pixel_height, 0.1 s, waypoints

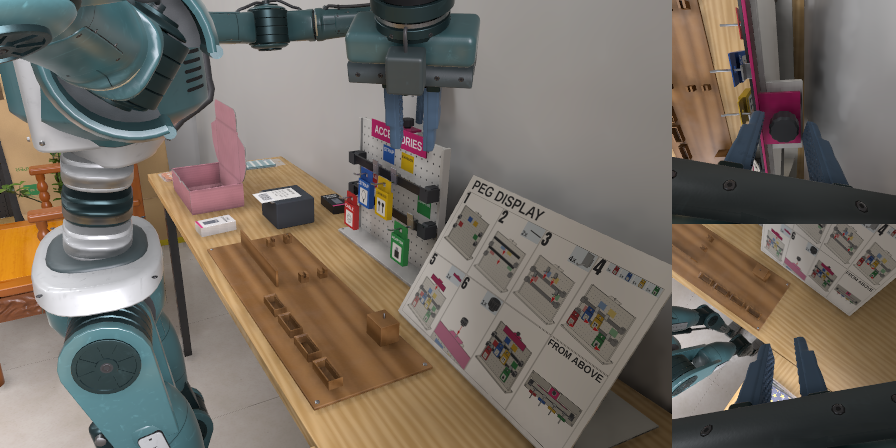R 79 134 545, 11 91 40, 96 1 -28, 22. L 158 254 1187, 0 100 -1, 98 1 19, 40. Base. Camera 574, 0 39 92, 100 0 0

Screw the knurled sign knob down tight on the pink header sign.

R412135439501500500500 L407112332500499500500 B500500500
